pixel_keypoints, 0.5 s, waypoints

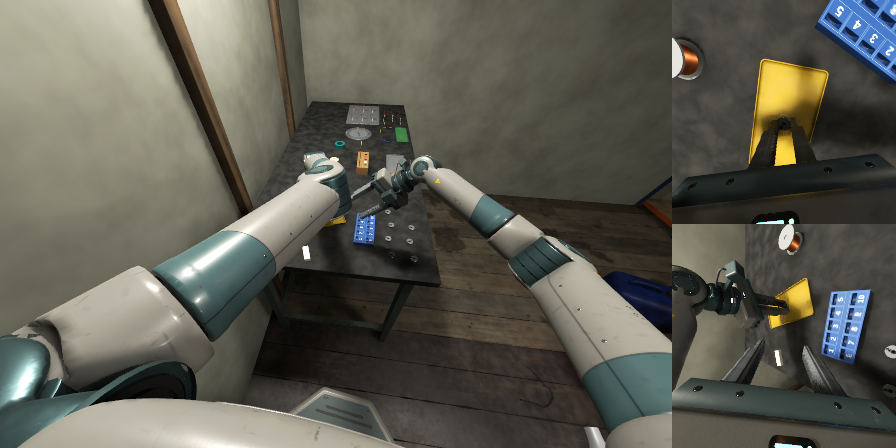R 70 -55 778, -69 36 63, 69 60 40, 70. L -71 -34 955, 0 68 73, 52 63 -58, 23. Camera 695, 0 -68 -73

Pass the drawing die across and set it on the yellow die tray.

R547452500 L481454500486493496479481505
